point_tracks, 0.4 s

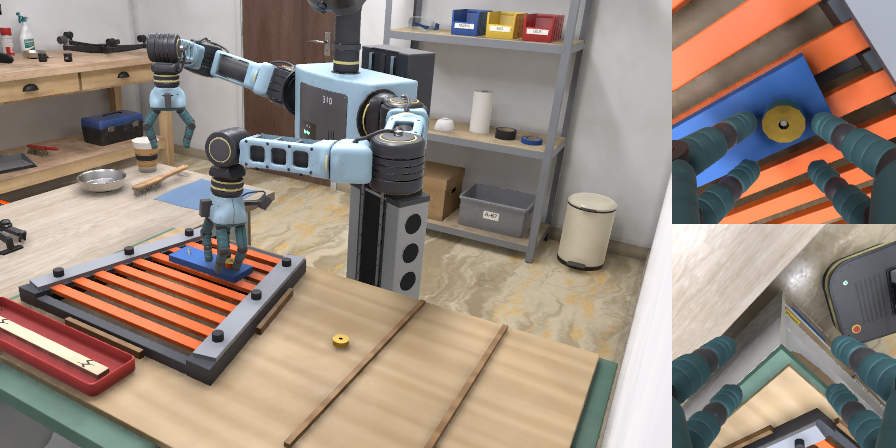R -406 -204 1485, -4 93 38, 96 -6 26, 60, tips 19 -38 131, 19 38 131, -19 37 131, -19 -38 131. L -217 68 1162, -12 94 33, 50 34 -79, 34, tips 19 25 131, 19 -25 131, -19 -25 131, -19 25 131. Base. Camera 587, 4 -92 -38
0: (166.3, 90.6, 1.440)
1: (152.5, 140.4, 1.475)
2: (186.2, 139.5, 1.495)
3: (0.019, -0.038, 0.131)
4: (0.019, 0.038, 0.131)
5: (-0.019, 0.037, 0.131)
6: (-0.019, -0.038, 0.131)
10: (225.4, 199.2, 1.122)
11: (226.7, 264.1, 1.140)
12: (216.8, 253.3, 1.183)
13: (0.019, 0.025, 0.131)
14: (0.019, -0.025, 0.131)
15: (-0.019, -0.025, 0.131)
16: (-0.019, 0.025, 0.131)
base: (0.000, 0.000, 0.000)

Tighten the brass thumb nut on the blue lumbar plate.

0: (166.4, 90.6, 1.440)
1: (152.5, 140.4, 1.475)
2: (186.2, 139.5, 1.496)
4: (0.019, 0.038, 0.132)
5: (-0.019, 0.038, 0.131)
10: (225.7, 200.0, 1.122)
11: (230.9, 264.7, 1.141)
12: (214.6, 255.4, 1.177)
13: (0.018, 0.025, 0.131)
16: (-0.019, 0.024, 0.130)
